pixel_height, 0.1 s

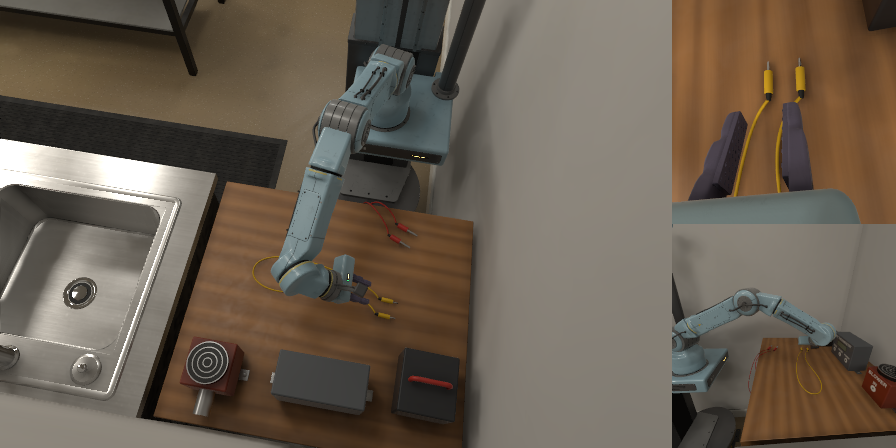R 88 1055 309, 79 61 -11, -14 1 -99, 31. Base. Camera 1129, 2 90 43, 100 -2 0

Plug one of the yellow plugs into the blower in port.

R364307062498509495497
